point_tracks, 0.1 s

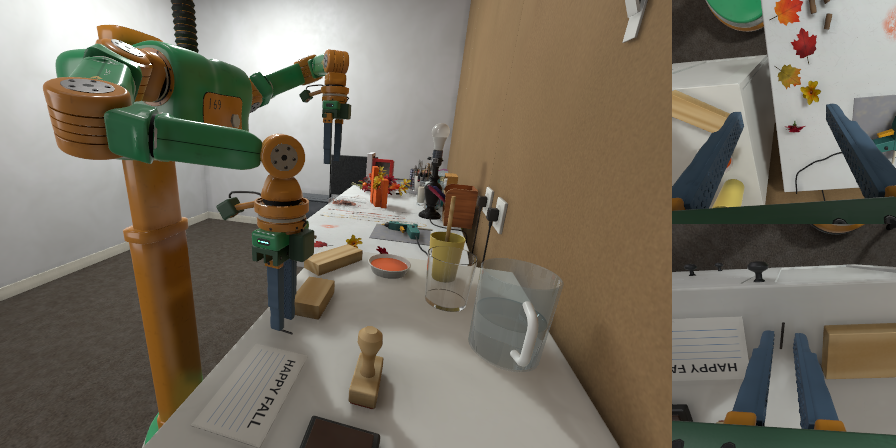R -77 133 446, -4 95 30, 39 -26 88, 18. L -9 -175 813, -4 95 30, 27 -28 92, 80. Camera 289, 4 -95 -30
0: (281.3, 236.8, 0.411)
1: (274.5, 321.5, 0.429)
2: (289.0, 307.8, 0.463)
10: (333.3, 108.6, 0.777)
11: (336.4, 155.5, 0.859)
12: (325.8, 158.4, 0.767)

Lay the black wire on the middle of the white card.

0: (281.4, 241.0, 0.411)
1: (274.6, 325.6, 0.429)
2: (289.0, 311.7, 0.463)
